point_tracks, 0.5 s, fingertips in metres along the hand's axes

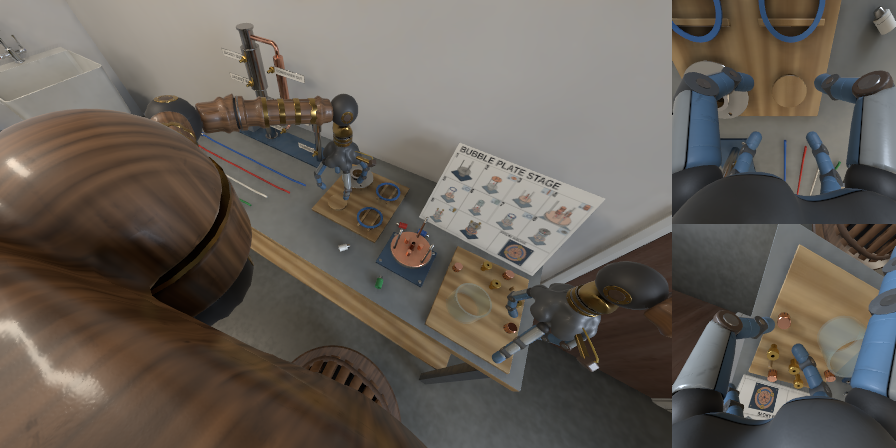R 512 267 659, 0 57 82, -58 -67 46, 43, tips 0 -32 179, 146 0 158, 0 31 179, -144 0 160. L 21 -155 913, 0 57 82, 21 80 -56, 117, tips 0 68 179, 68 0 179, 0 -68 179, -68 0 179. Camera 1610, 0 -57 -82
0: (558.6, 309.8, 0.561)
1: (536.5, 332.4, 0.645)
2: (514.3, 312.3, 0.674)
3 thumb: (0.000, -0.032, 0.179)
4 index: (0.146, 0.000, 0.158)
5 middle: (0.000, 0.031, 0.179)
6 ring: (-0.144, 0.000, 0.160)
10: (341.3, 155.7, 0.814)
11: (344.9, 194.9, 0.874)
12: (336.7, 168.9, 0.951)
13 thumb: (0.000, 0.068, 0.179)
14 index: (0.068, 0.000, 0.179)
15 middle: (0.000, -0.068, 0.179)
16 ring: (-0.068, 0.000, 0.179)

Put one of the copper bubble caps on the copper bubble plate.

0: (542.0, 314.9, 0.606)
1: (523.3, 335.5, 0.690)
2: (503.1, 316.4, 0.719)
5 middle: (0.000, 0.032, 0.179)
6 ring: (-0.146, 0.000, 0.157)
10: (341.4, 155.7, 0.814)
11: (345.0, 194.9, 0.875)
12: (336.8, 168.9, 0.951)
15 middle: (0.000, -0.069, 0.179)
16 ring: (-0.069, 0.000, 0.179)
